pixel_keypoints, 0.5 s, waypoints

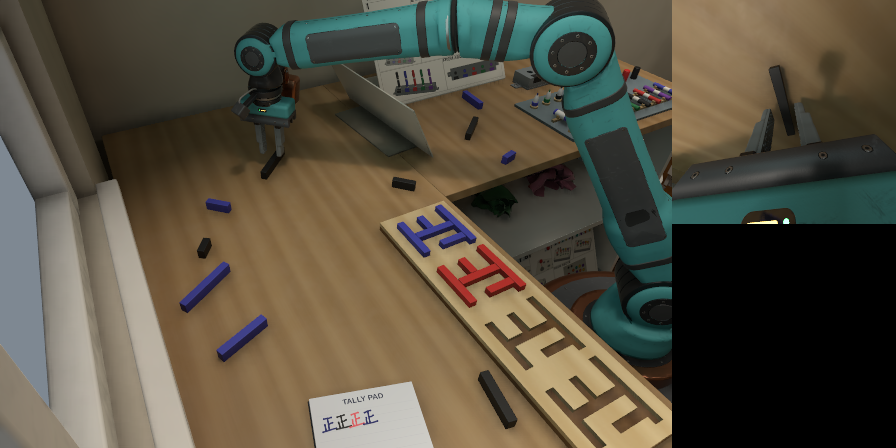R -144 -169 1104, 1 76 66, -96 -19 23, 30. Base. Camera 644, -1 -75 -66

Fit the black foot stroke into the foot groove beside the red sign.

R431329515 B500500500
